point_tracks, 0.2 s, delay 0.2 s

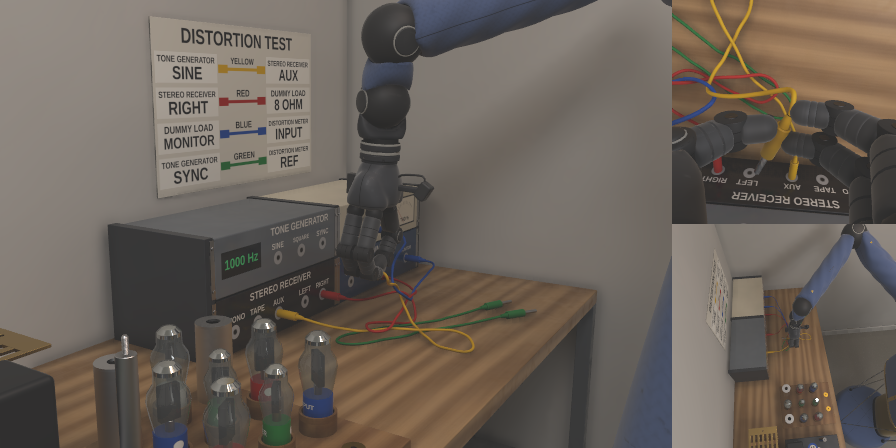R 55 78 1086, -5 97 24, -50 18 -85, 6, tips 0 -17 158, 15 14 160, -15 8 161. Base. Camera 403, 0 -98 -19
0: (375.8, 197.3, 1.058)
1: (374.3, 271.3, 1.097)
2: (366.7, 275.3, 1.076)
3: (0.000, -0.017, 0.158)
4: (0.015, 0.014, 0.160)
5: (-0.015, 0.008, 0.161)
base: (0.000, 0.000, 0.000)

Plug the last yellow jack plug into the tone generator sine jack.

0: (342.8, 192.7, 1.059)
1: (337.6, 267.3, 1.095)
2: (335.3, 270.7, 1.076)
3: (0.000, -0.002, 0.149)
4: (0.015, 0.003, 0.154)
5: (-0.015, -0.007, 0.152)
